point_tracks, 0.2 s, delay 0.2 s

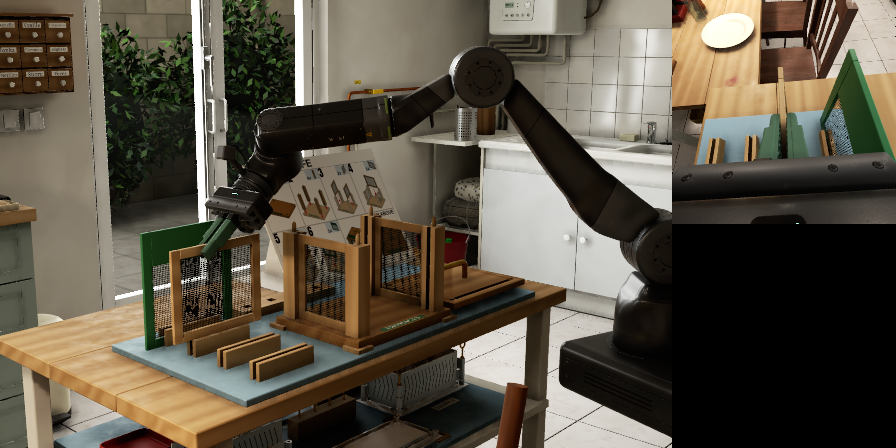R -217 44 1503, -52 74 -42, -73 -13 68, 6. Base. Camera 535, 0 -98 -20
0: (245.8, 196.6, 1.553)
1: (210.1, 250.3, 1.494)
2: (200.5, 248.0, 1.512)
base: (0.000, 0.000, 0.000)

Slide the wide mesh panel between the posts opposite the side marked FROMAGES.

0: (259.9, 157.4, 1.582)
1: (225.2, 209.1, 1.525)
2: (217.1, 207.2, 1.538)
